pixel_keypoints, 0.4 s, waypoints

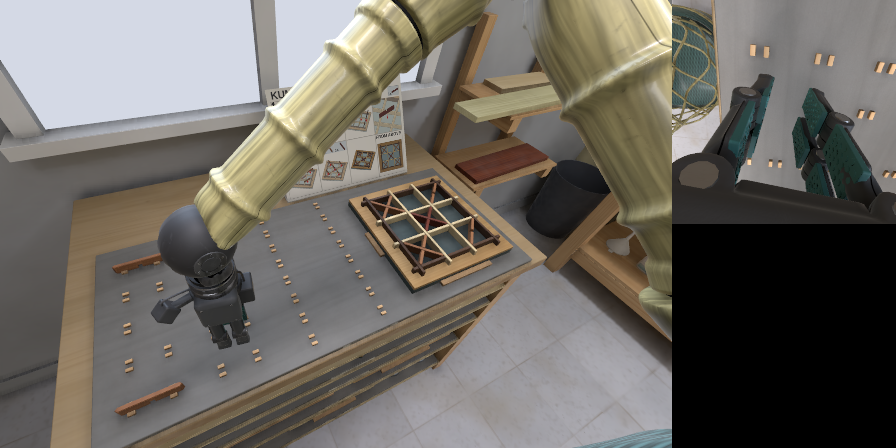R -180 178 541, -7 69 72, -28 -71 64, 30. Base. Camera 621, 8 -69 -72

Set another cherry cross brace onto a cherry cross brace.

R267699352304767375302719378 B500500500
